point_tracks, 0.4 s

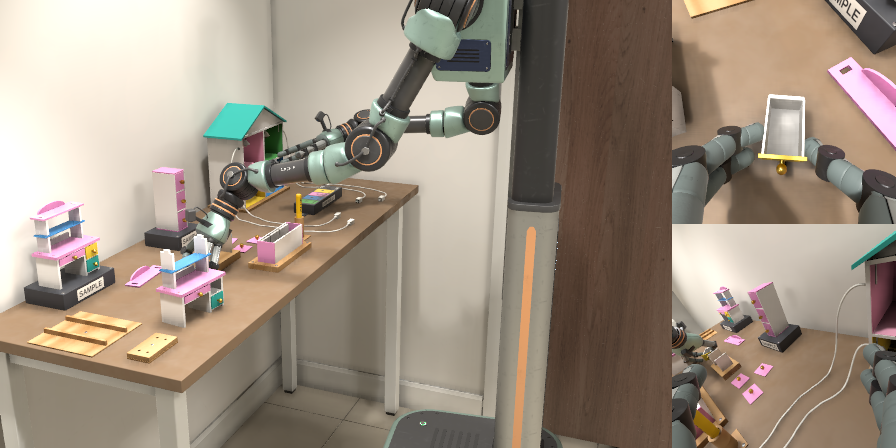R -118 -181 2169, -87 38 -32, -34 -1 94, 126, tips 0 -75 146, 12 74 147, -12 74 147. L -324 111 1778, -47 88 -9, -60 -25 76, 35, tips 0 24 145, 12 -24 147, -12 -32 146. Base. Camera 682, -1 -95 -31
0: (330.1, 139.2, 2.207)
1: (299.3, 153.1, 2.101)
2: (283.1, 156.8, 2.238)
3: (0.000, -0.075, 0.146)
4: (0.012, 0.074, 0.147)
5: (-0.012, 0.074, 0.147)
10: (213.8, 225.6, 1.789)
11: (181.3, 270.1, 1.798)
12: (192.9, 277.4, 1.757)
13: (0.000, 0.024, 0.145)
14: (0.012, -0.024, 0.147)
15: (-0.012, -0.032, 0.146)
base: (0.000, 0.000, 0.000)

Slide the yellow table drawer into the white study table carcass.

0: (330.1, 139.2, 2.207)
1: (299.3, 153.1, 2.100)
2: (283.2, 156.8, 2.238)
10: (214.2, 226.3, 1.789)
11: (183.8, 272.0, 1.792)
12: (191.4, 276.8, 1.765)
13: (0.000, 0.013, 0.142)
14: (0.012, -0.013, 0.144)
15: (-0.012, -0.023, 0.145)
